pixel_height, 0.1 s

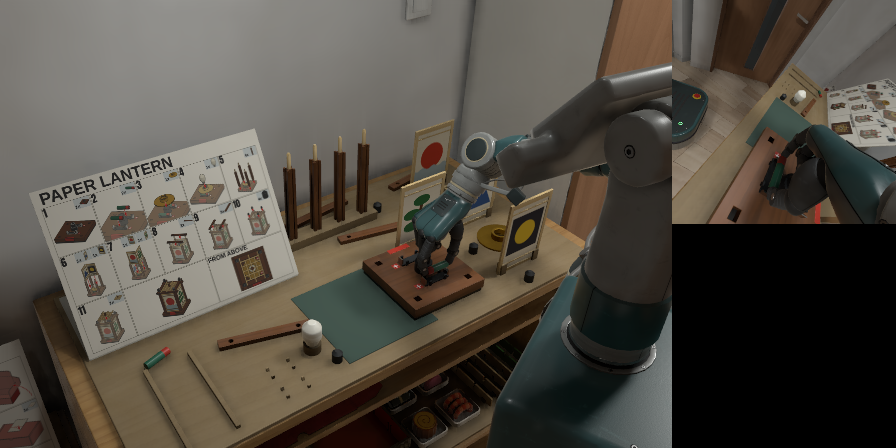R 192 801 998, -1 100 -1, -84 -2 -54, 29, tips 16 16 124, 16 75 125, 6 45 62, -10 43 56, -22 42 51. Base. Camera 881, 0 58 82, 100 0 0

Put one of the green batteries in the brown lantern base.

R435264075500500500485t502518497i502482496m500500500r500500500l501499500
